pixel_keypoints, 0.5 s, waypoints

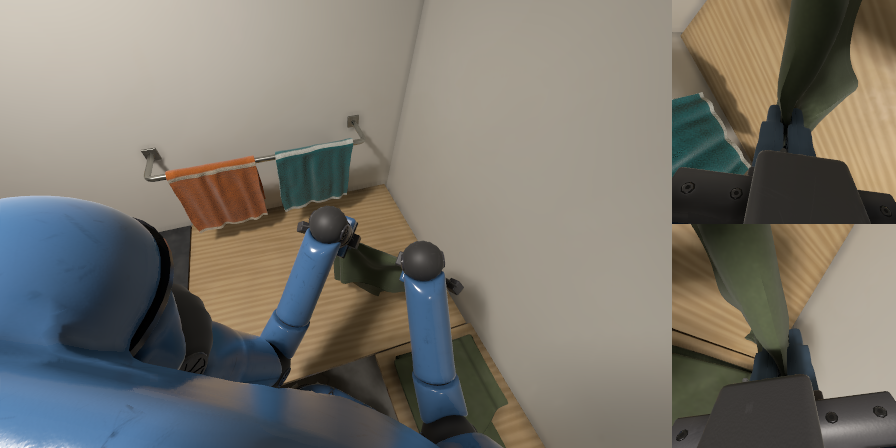R 206 116 707, 20 21 96, 38 -91 12, 11. L 32 51 734, 21 22 95, -38 92 -13, 8. Base. Head 25 52. Camera 1555, 0 -62 -79

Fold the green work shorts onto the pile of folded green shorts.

R591575467589583469593572464 L518508507527526502530517498 E500500
